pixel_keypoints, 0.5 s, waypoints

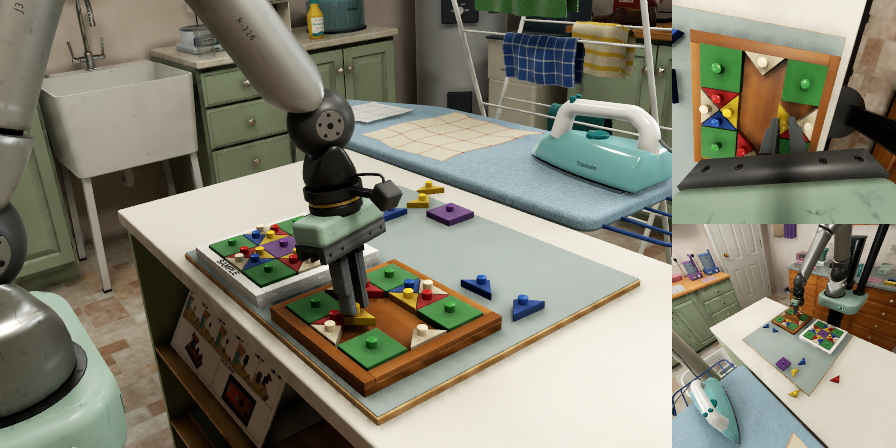R 22 95 813, 18 94 30, -66 34 -67, 12. Base. Camera 473, -7 -92 -40

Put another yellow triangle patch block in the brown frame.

R499489505528612512503637499 B500500500
